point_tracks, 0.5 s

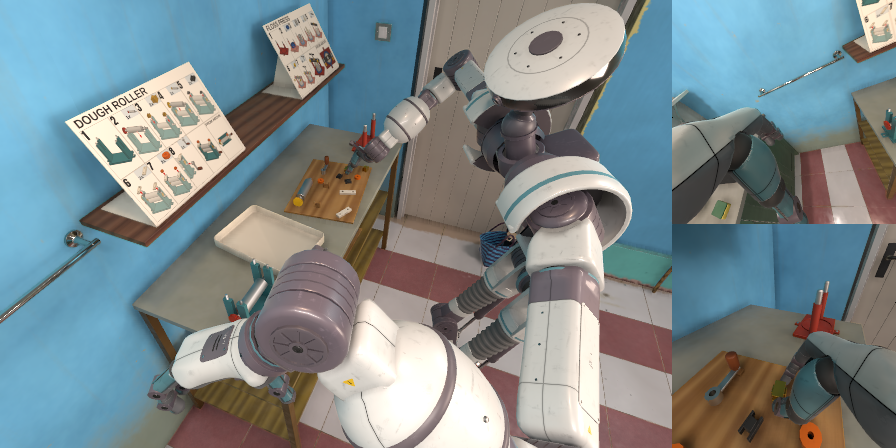R 63 -261 1740, -50 57 65, 22 -64 73, 13, tips 22 34 154, 23 81 155, 9 54 93. L -139 226 499, 0 74 67, 100 1 -1, 119, tips 21 14 152, 30 -130 154, 6 -130 154. Base. Camera 1796, 0 -75 -67
0: (362.4, 149.3, 1.662)
1: (347.8, 169.2, 1.728)
2: (349.2, 165.4, 1.752)
3: (0.022, 0.034, 0.154)
4: (0.023, 0.081, 0.155)
5: (0.009, 0.054, 0.093)
10: (212.3, 344.1, 0.419)
11: (283.3, 391.8, 0.498)
12: (180.1, 390.4, 0.499)
13: (0.021, 0.014, 0.152)
14: (0.030, -0.130, 0.154)
15: (0.006, -0.130, 0.154)
base: (0.000, 0.000, 0.000)

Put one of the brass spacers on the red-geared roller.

0: (362.2, 149.4, 1.664)
1: (347.9, 168.5, 1.735)
2: (348.7, 166.2, 1.750)
3: (0.023, 0.051, 0.149)
4: (0.025, 0.068, 0.151)
5: (0.009, 0.054, 0.086)
10: (211.7, 343.0, 0.419)
11: (282.7, 390.8, 0.499)
12: (179.6, 389.3, 0.500)
